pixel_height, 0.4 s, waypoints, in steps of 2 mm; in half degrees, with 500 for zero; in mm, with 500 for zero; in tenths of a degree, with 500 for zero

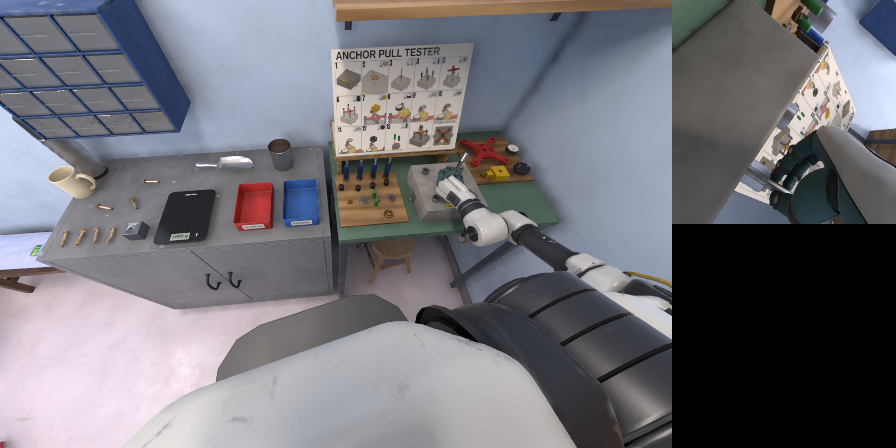R 369 557 520, 41 5 91, -91 1 41, 5, tips 14 34 124, 23 54 125, 4 54 124, -10 43 56, -22 42 51. Base. Camera 1505, 0 86 52, 100 0 0

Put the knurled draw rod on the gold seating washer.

R452173474500524500495t502528489i498487494m501487493r500499500l501499501 B500500500
